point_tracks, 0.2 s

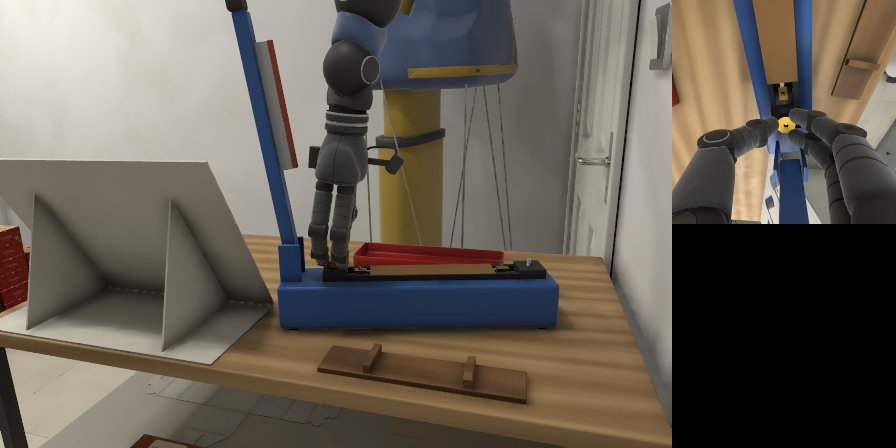R -1 41 778, -8 95 29, -24 26 -93, 12, tips 0 -18 176, 15 16 177, -15 16 177. Base. Camera 356, -4 -96 -27
0: (341.4, 171.6, 0.743)
1: (337.0, 247.1, 0.792)
2: (331.9, 253.7, 0.763)
3: (0.000, -0.018, 0.176)
4: (0.015, 0.016, 0.177)
5: (-0.015, 0.016, 0.177)
base: (0.000, 0.000, 0.000)

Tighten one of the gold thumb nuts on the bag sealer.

0: (341.1, 171.8, 0.740)
1: (337.1, 248.4, 0.785)
2: (332.1, 252.5, 0.768)
3: (0.000, -0.008, 0.172)
4: (0.015, 0.009, 0.175)
5: (-0.015, 0.009, 0.174)
